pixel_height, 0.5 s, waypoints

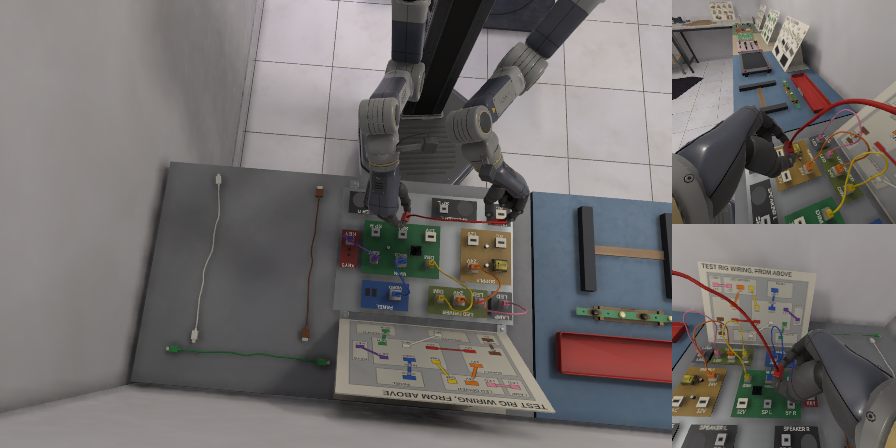R 154 971 258, 47 86 -19, -37 0 -93, 8, tips 15 30 124, 15 61 125, 7 45 62, -10 43 55, -22 42 51. L 361 974 254, -5 81 -58, -100 0 9, 8, tips 15 -30 124, 15 -62 125, 7 -45 65, -10 -42 58, -22 -41 53. Base. Camera 1206, 1 97 24, 100 -1 0

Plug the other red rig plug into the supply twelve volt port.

R402217234500500500492t501514496i502487496m500500500r500500500l501499501 L497219231501500500492t501494498i501506498m500500500r500500500l501500500 B498501501
